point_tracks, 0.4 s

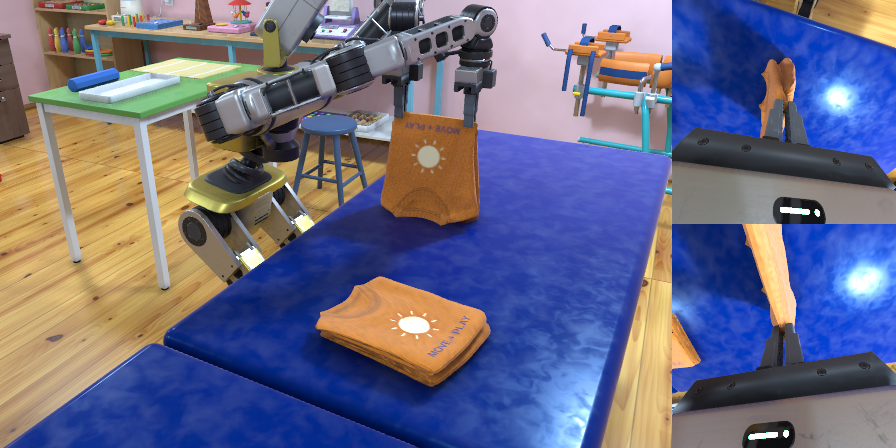R 292 -225 1343, 1 90 43, 48 -38 79, 6. L 148 -258 1415, 1 90 43, 49 -38 79, 6. Base. Camera 615, -1 -90 -43
0: (473.4, 64.0, 1.290)
1: (466.8, 121.2, 1.332)
2: (470.5, 118.2, 1.353)
10: (401.3, 57.7, 1.363)
11: (401.7, 109.5, 1.425)
12: (397.2, 112.1, 1.405)
base: (0.000, 0.000, 0.000)

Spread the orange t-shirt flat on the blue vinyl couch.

0: (473.0, 62.6, 1.285)
1: (466.4, 120.1, 1.327)
2: (470.1, 117.1, 1.348)
10: (400.6, 56.4, 1.357)
11: (401.0, 108.4, 1.419)
12: (396.5, 111.1, 1.399)
